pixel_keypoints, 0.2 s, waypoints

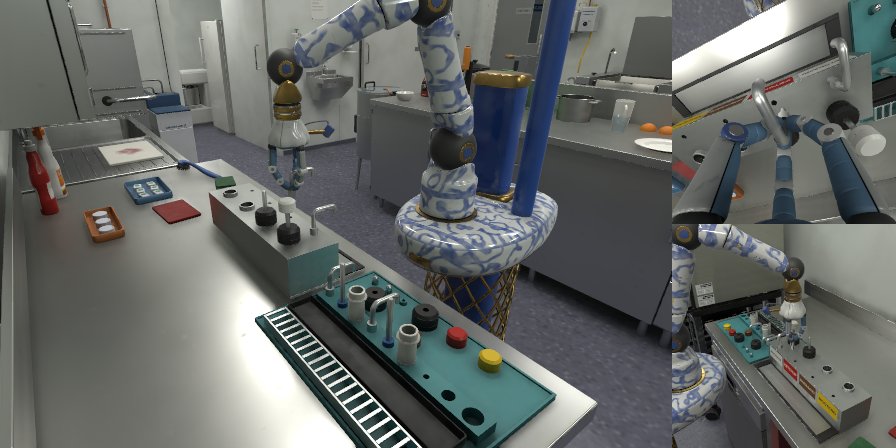R -102 -94 975, 1 91 43, -30 41 -86, 4, tips 0 -10 146, 9 5 147, -8 5 146. Base. Camera 1429, -1 -90 -43

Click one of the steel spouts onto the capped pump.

R450374525456445529450453518t500520488i474484480m524486482 B500500500
